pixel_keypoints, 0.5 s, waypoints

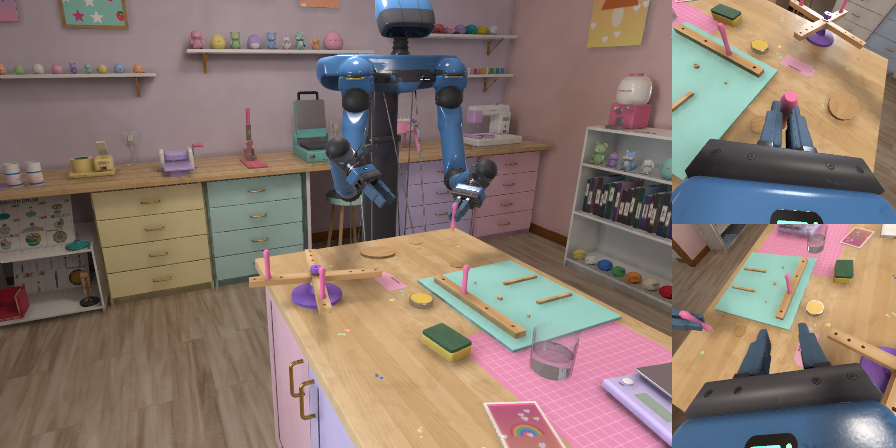R 144 -70 1314, 62 72 -30, -64 25 -72, 40. L 378 -26 1432, -58 71 -40, -72 -22 65, 12. Base. Camera 594, -1 -95 -33

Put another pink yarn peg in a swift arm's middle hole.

R522421500554460500542466500 L634449500613486497619487503 B515367501
